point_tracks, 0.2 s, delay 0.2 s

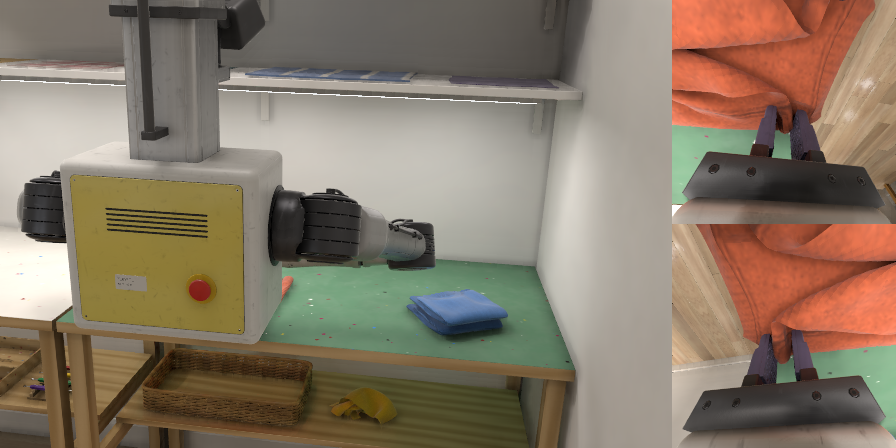R -182 230 1503, -9 95 31, 15 -29 94, 21. L -307 221 1521, 3 96 29, -15 30 -94, 21. Base. Camera 1456, 3 -96 -29
0: (256.4, 276.5, 1.466)
1: (251.2, 330.2, 1.484)
2: (256.1, 322.1, 1.523)
10: (194.3, 271.2, 1.485)
11: (196.3, 324.7, 1.501)
12: (202.4, 316.9, 1.540)
base: (0.000, 0.000, 0.000)

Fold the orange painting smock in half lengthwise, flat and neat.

0: (256.0, 279.0, 1.463)
1: (251.1, 331.9, 1.484)
2: (255.0, 325.6, 1.515)
10: (193.4, 273.9, 1.483)
11: (196.0, 327.0, 1.501)
12: (201.1, 320.6, 1.533)
